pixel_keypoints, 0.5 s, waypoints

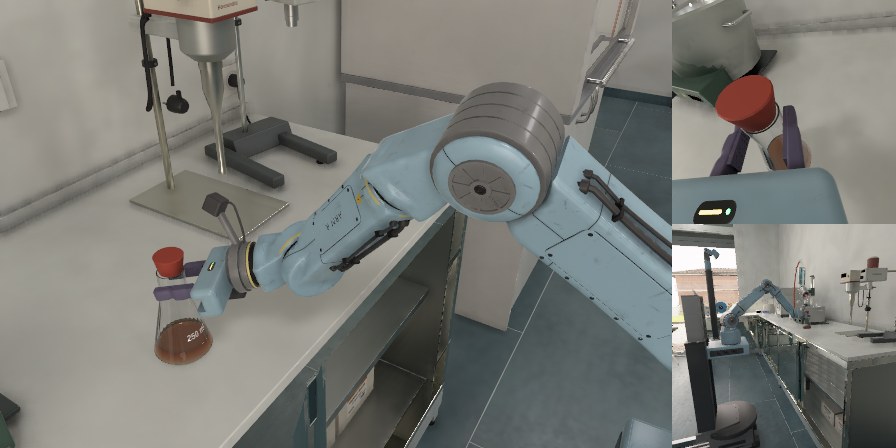R -223 70 798, -97 13 19, 10 -53 84, 36. Camera 1510, 0 -85 -53

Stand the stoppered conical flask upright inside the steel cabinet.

R420531479330561484341532475
